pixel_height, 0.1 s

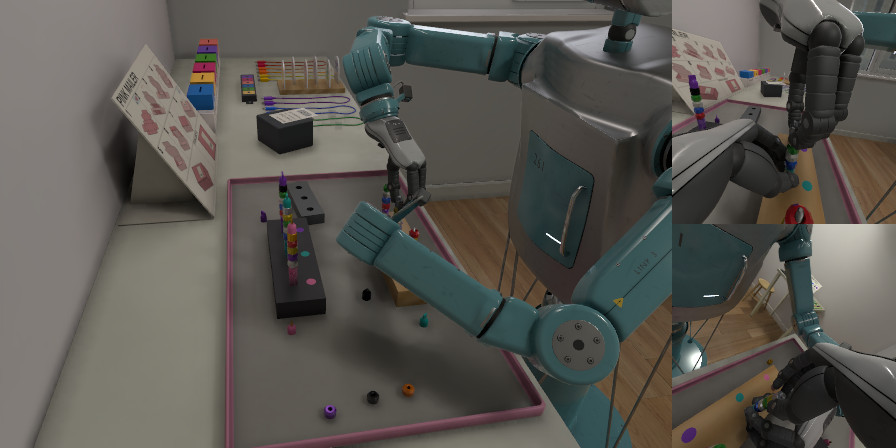R 121 409 726, 0 100 0, 48 0 -88, 14, tips 16 32 125, 24 62 125, 7 62 125. L 118 482 724, 60 67 43, 58 1 -82, 6, tips 15 -36 125, 24 -57 125, 7 -59 126. Base. Camera 547, 1 54 84, 100 -3 0

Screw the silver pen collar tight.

R400199137500491500496t500500500i500495500m500495500 L395235065500500500494t502483494i499507497m499509496
